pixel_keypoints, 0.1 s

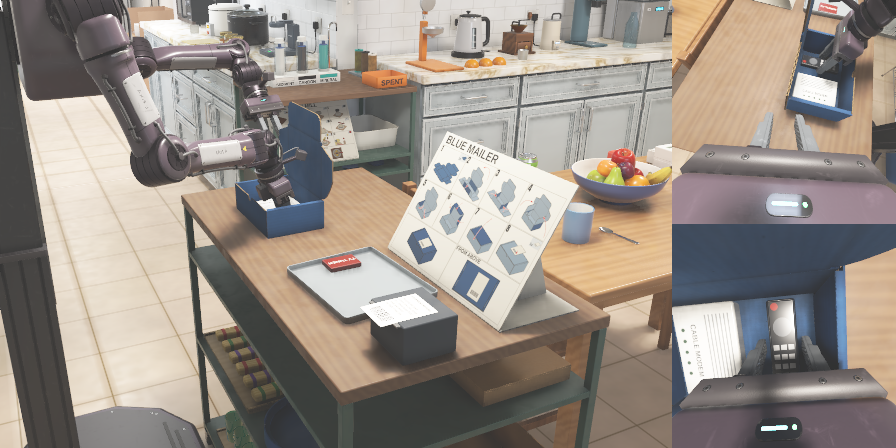R -121 -14 1798, 28 83 48, 44 34 -83, 50. L -170 -240 1985, 40 89 -21, -80 23 -55, 30. Base. Camera 1545, -1 -93 -38

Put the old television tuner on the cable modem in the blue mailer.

R433411493445466493454480492 L422315500431372500446368500 B500500500
